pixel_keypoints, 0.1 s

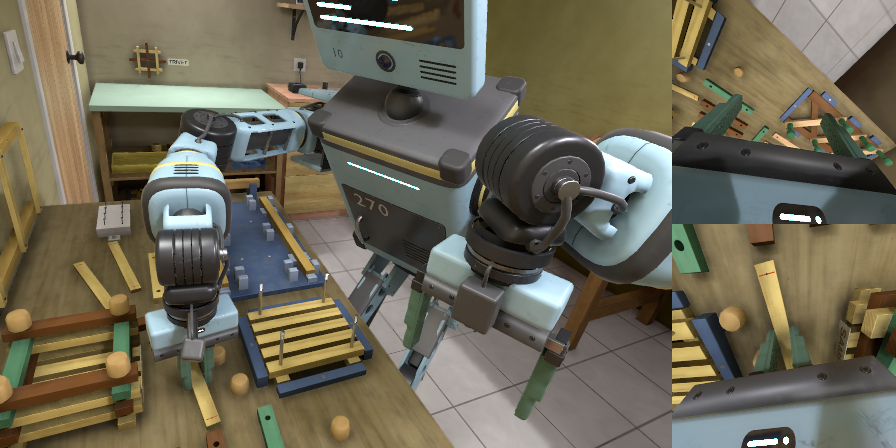R -204 224 602, -11 88 46, -85 16 -50, 18. L 128 142 408, -11 89 45, 76 37 -54, 110. Base. Camera 505, 11 -89 -45

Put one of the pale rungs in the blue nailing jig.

R357613487368708481354715495 B500500500
